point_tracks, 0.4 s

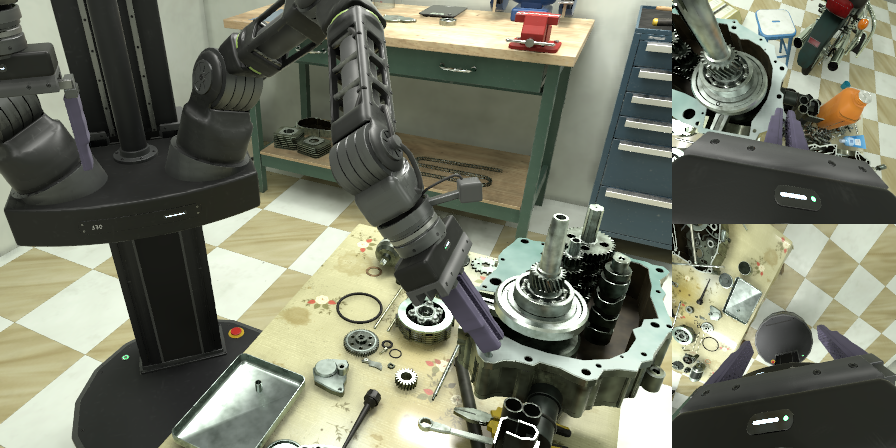R -381 -74 698, 1 85 53, -95 17 -25, 110. L 185 136 667, 58 80 17, -43 47 -77, 8. Camera 1421, -1 -85 -53
0: (3.0, 70.4, 0.634)
1: (89.0, 157.3, 0.715)
2: (-22.9, 172.2, 0.681)
10: (433.5, 257.4, 0.646)
11: (485.1, 342.7, 0.656)
12: (490.0, 328.4, 0.678)

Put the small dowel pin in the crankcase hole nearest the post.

0: (2.9, 70.5, 0.634)
1: (88.9, 157.3, 0.715)
2: (-22.9, 172.3, 0.681)
10: (454.6, 255.7, 0.633)
11: (490.7, 343.7, 0.659)
12: (494.2, 333.0, 0.674)
